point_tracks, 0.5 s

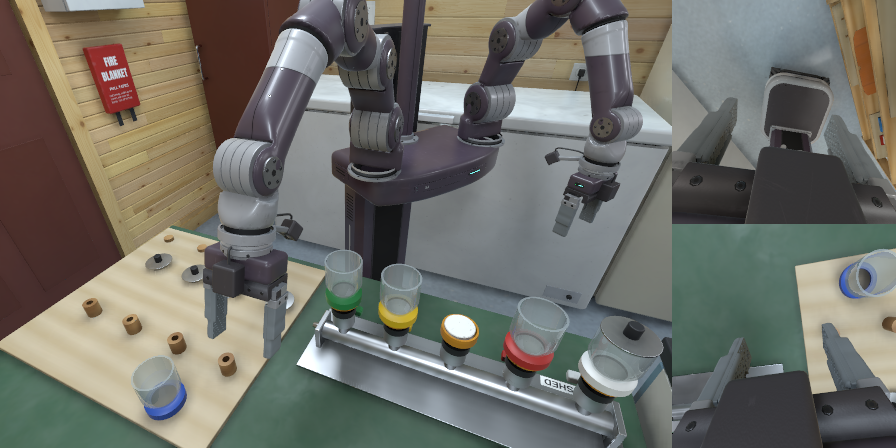R -124 149 474, -10 96 26, -93 -18 33, 77. L 541 -3 802, 2 84 55, -86 29 -42, 94. Base. Camera 537, -2 -84 -54
0: (245.7, 250.1, 0.442)
1: (274.5, 344.9, 0.458)
2: (213.4, 324.1, 0.490)
10: (593.7, 173.1, 0.737)
11: (558.7, 229.0, 0.778)
12: (587.4, 214.4, 0.826)
base: (0.000, 0.000, 0.000)

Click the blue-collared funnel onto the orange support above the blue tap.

0: (158.7, 279.1, 0.459)
1: (182.4, 370.6, 0.477)
2: (142.6, 337.6, 0.524)
